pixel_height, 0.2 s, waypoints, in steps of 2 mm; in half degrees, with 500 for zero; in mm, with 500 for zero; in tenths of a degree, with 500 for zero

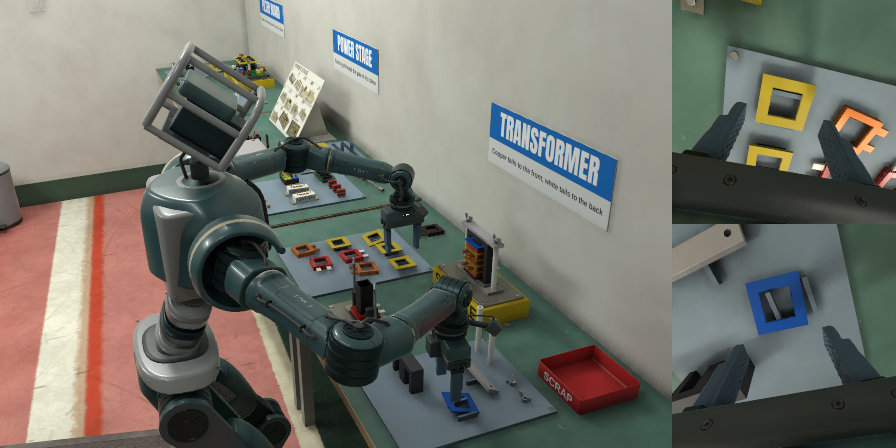R 194 900 1129, 0 100 0, 19 0 -98, 76. L 153 903 1731, 1 100 -1, -94 0 -34, 74. Base. Camera 1776, -2 43 90, 100 4 0

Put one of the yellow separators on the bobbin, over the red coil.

L402250431500500500500 B500500500
